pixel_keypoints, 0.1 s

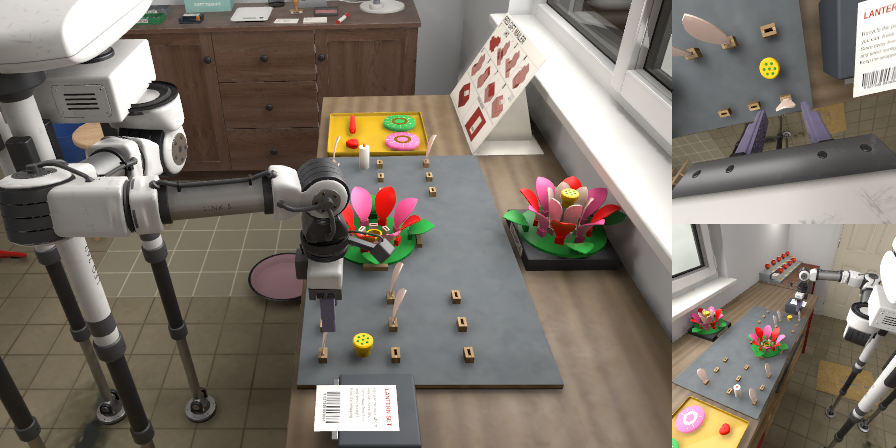R -10 136 879, 4 82 57, -3 57 -82, 47. Base. Camera 733, -3 -82 -57

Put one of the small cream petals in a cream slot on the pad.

R490548508494618505493659510 B500500500
